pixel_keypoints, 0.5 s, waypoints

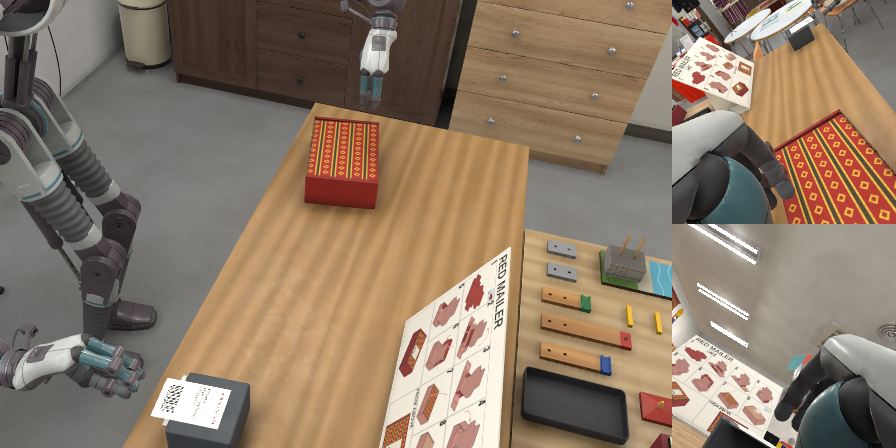R -352 267 1101, 83 50 25, 54 -57 -62, 34, tips 21 31 153, 30 85 154, 6 85 154. L 79 -315 1650, -8 74 67, 3 -67 74, 28, tips 21 -34 153, 30 -82 154, 5 -82 155. Base. Camera 1050, 8 -74 -66

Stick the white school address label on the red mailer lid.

R228689504288748504299726501t500499500i500500500m500500500 L535246500529302502529320499t500501500i500500500m500500500 B500500500
